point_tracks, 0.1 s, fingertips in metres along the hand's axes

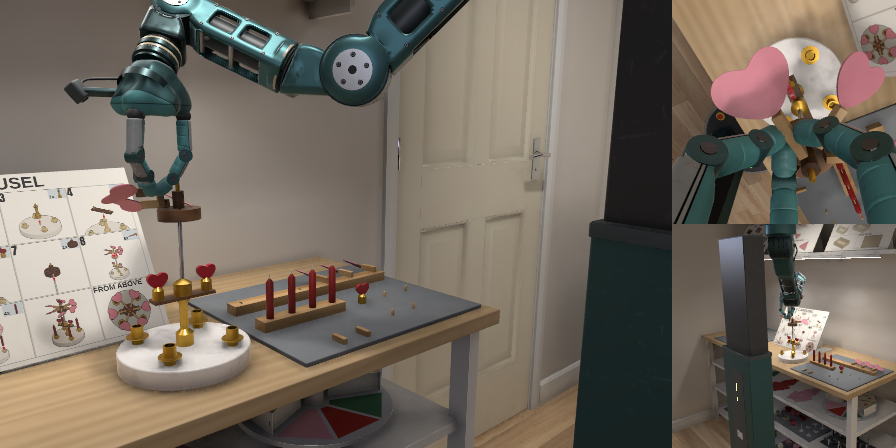R -244 -52 789, -3 99 17, 24 -16 96, 4, tips 0 -8 152, 14 8 152, -6 4 152. Base. Camera 1162, 0 -98 -18
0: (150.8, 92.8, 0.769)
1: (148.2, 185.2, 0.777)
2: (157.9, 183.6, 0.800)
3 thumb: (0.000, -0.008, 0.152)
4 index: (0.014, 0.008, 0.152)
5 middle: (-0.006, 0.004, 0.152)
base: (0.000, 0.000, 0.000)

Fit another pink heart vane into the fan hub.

0: (155.7, 98.4, 0.771)
1: (154.0, 190.4, 0.781)
2: (161.8, 188.8, 0.800)
3 thumb: (0.000, 0.000, 0.148)
4 index: (0.002, 0.002, 0.147)
5 middle: (0.003, -0.002, 0.146)
